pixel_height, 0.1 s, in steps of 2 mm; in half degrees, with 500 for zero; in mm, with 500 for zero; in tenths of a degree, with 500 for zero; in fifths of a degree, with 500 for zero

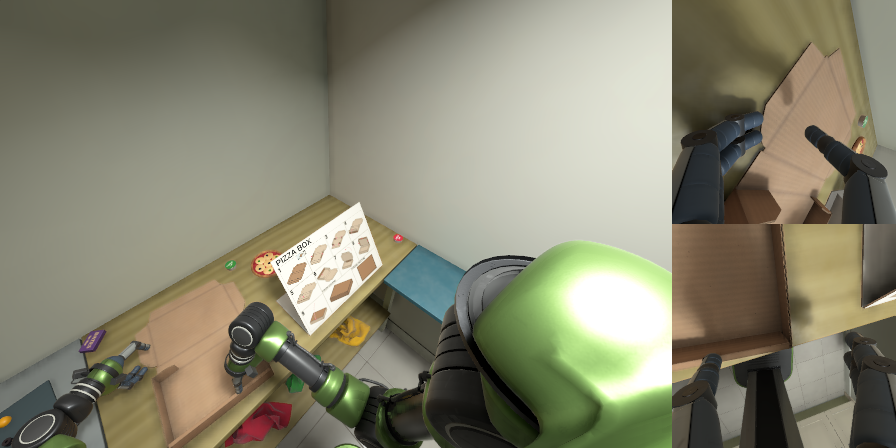R -204 760 249, 16 98 15, 76 -22 61, 126, tips 0 -79 144, 12 74 147, -12 74 147. L -588 800 286, 2 77 63, 16 -63 76, 46, tips 0 32 145, 12 -31 146, -12 -31 146. Base. Head -33 41. Camera 1699, 0 66 75, 100 0 0

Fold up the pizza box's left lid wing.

R266371464504500492494t500508503i500500500m500499499 L142356450500500500501t500500500i500500500m500500500 B500500500
